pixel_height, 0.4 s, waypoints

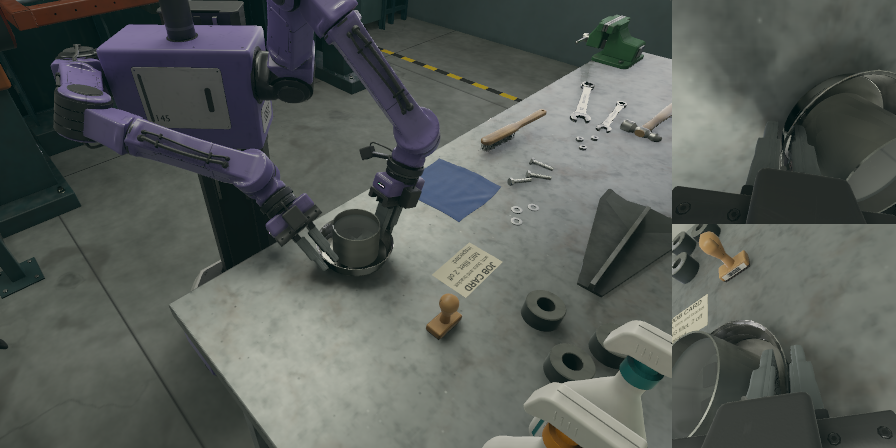R -22 582 548, 64 58 -51, -76 34 -56, 15. L 87 588 635, -26 95 -19, -76 -32 -56, 13. Camera 618, -1 67 74, 100 1 0

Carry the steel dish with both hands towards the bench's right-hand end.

R326260035500500500485 L381229031500500500487
